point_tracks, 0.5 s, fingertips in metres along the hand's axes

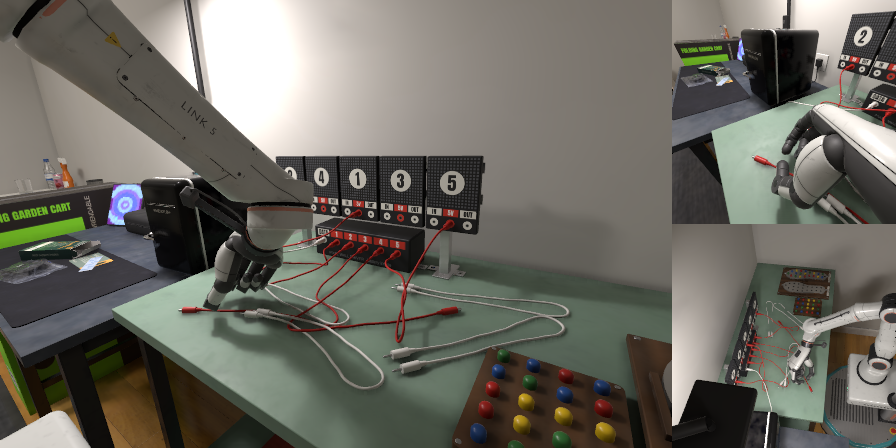R -232 142 614, -51 84 21, -7 -28 96, 3, tips 24 49 155, 26 84 157, 9 62 105, -14 57 94, -31 56 84. Base. Camera 1097, -6 -96 -28
0: (241.2, 246.1, 0.589)
1: (211.2, 301.0, 0.603)
2: (214.8, 295.0, 0.625)
3 thumb: (0.024, 0.049, 0.155)
4 index: (0.026, 0.084, 0.157)
5 middle: (0.009, 0.062, 0.105)
6 ring: (-0.014, 0.057, 0.094)
7 little: (-0.031, 0.056, 0.084)
base: (0.000, 0.000, 0.000)

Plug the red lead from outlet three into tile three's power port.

0: (223.4, 250.9, 0.583)
1: (193.6, 305.7, 0.599)
2: (198.3, 299.3, 0.621)
5 middle: (0.009, 0.062, 0.106)
7 little: (-0.030, 0.056, 0.084)
